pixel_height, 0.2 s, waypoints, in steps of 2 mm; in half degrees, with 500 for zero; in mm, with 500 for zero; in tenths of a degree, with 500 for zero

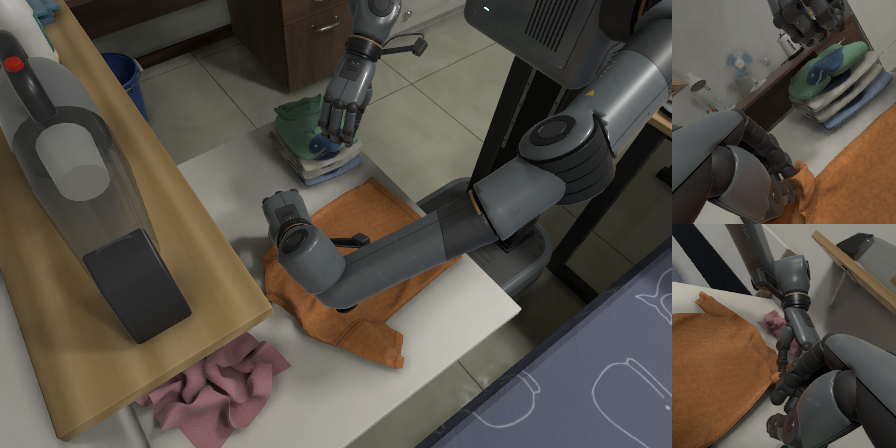R 23 614 630, -9 98 -18, -45 -21 -87, 9, tips 17 34 123, 25 59 125, 6 59 124, -14 60 121. L -80 699 490, -12 94 32, 36 34 -87, 0, tips 17 -44 121, 24 -58 124, 6 -57 124, -13 -54 121. Base. Camera 1496, 0 82 57, 100 0 0

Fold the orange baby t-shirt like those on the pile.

R347134441500500500499t500500500i500500500m500501500r500500500 L293225401508497503500t502491496i499509497m500503499r500500500 B500500500
